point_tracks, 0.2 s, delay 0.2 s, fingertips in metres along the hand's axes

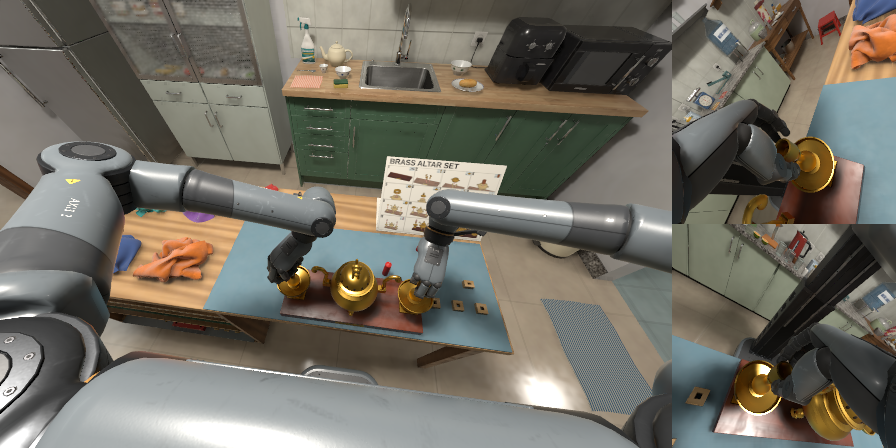R 232 159 590, 1 61 79, -37 74 -56, 22, tips 16 27 123, 25 66 124, 6 64 124, -14 43 56. L -130 122 618, 0 62 79, 76 -52 40, 44, tips 17 -16 124, 26 -77 125, 6 -77 125, -13 -40 66. Base. Camera 772, 0 -60 -80
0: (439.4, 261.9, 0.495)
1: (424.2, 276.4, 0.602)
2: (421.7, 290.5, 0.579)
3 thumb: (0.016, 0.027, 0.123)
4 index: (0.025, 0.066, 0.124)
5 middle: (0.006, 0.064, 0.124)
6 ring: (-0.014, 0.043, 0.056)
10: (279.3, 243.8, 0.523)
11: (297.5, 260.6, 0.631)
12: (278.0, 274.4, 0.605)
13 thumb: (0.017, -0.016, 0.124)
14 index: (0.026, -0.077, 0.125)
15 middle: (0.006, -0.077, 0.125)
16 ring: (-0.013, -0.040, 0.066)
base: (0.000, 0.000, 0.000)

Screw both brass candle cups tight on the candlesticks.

0: (439.4, 261.8, 0.495)
1: (425.3, 279.8, 0.596)
2: (419.9, 286.7, 0.585)
3 thumb: (0.021, 0.052, 0.115)
4 index: (0.024, 0.053, 0.120)
5 middle: (0.006, 0.054, 0.120)
6 ring: (-0.013, 0.042, 0.057)
10: (279.1, 243.8, 0.523)
11: (297.3, 260.6, 0.631)
12: (277.8, 274.5, 0.605)
